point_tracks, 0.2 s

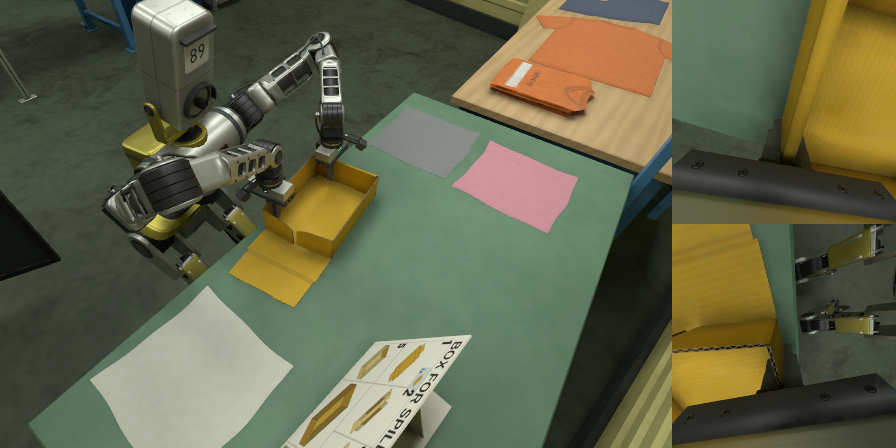R -168 -29 1054, -2 65 76, -88 -38 30, 2. L -12 -149 1159, -1 65 76, -49 66 -57, 9. Base. Camera 1622, 2 -65 -76
0: (269.3, 180.5, 0.963)
1: (277.3, 214.1, 1.051)
2: (270.6, 211.1, 1.057)
10: (331.1, 141.4, 1.068)
11: (328.5, 176.4, 1.151)
12: (333.3, 170.8, 1.167)
base: (0.000, 0.000, 0.000)

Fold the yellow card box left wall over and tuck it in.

0: (269.8, 181.3, 0.966)
1: (277.7, 214.6, 1.054)
2: (270.8, 211.6, 1.060)
10: (331.1, 145.2, 1.078)
11: (328.4, 179.5, 1.161)
12: (332.8, 174.4, 1.177)
